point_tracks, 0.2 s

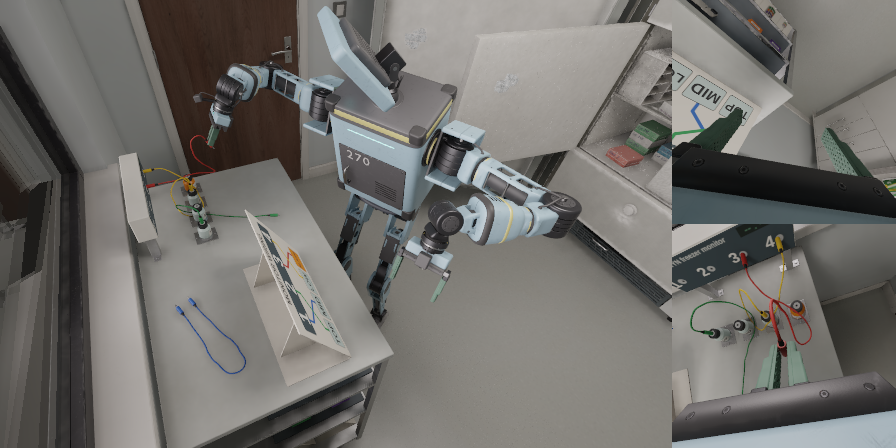R -454 -300 1364, -46 77 44, -38 -62 68, 11. L 208 164 1003, -29 86 42, 82 44 -36, 110. Base. Camera 1031, 5 -69 -73
0: (220.6, 110.4, 1.310)
1: (210.5, 142.2, 1.353)
2: (209.2, 138.2, 1.374)
10: (430.3, 246.8, 0.953)
11: (435.1, 297.0, 0.980)
12: (391.4, 272.6, 1.026)
base: (0.000, 0.000, 0.000)

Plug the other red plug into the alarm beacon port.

0: (211.1, 115.9, 1.327)
1: (192.8, 143.1, 1.354)
2: (191.9, 140.3, 1.367)
10: (430.3, 247.0, 0.954)
11: (435.0, 297.1, 0.980)
12: (391.4, 272.6, 1.027)
